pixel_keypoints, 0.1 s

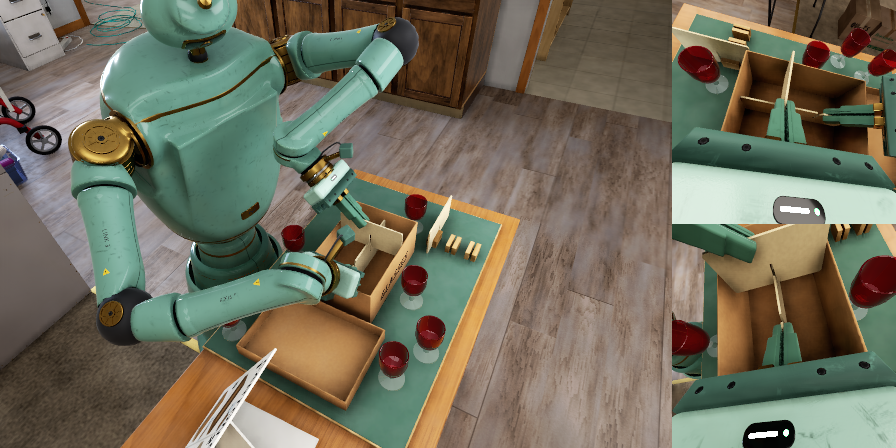R 26 94 873, 39 4 92, 86 33 -38, 2. L 52 -8 903, 66 72 20, -50 62 -60, 2. Base. Camera 759, -4 -71 -70

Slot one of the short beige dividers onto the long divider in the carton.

R487574501508566499516570502 L487439515523506517525498512 B500500500
